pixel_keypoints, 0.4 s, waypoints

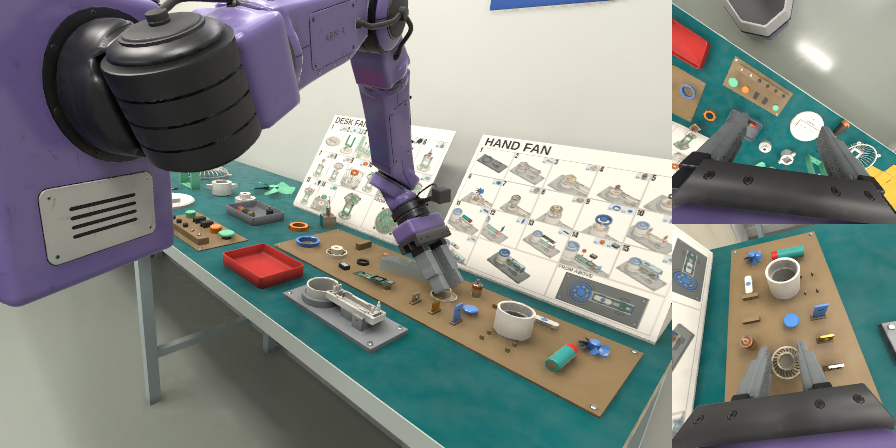R 195 102 742, 41 88 -24, -74 16 -66, 36. L -406 -313 917, -6 95 31, -90 -19 38, 94. Base. Camera 342, 6 -95 -31

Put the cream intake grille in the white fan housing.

R578491497615577487604583508 B500500500
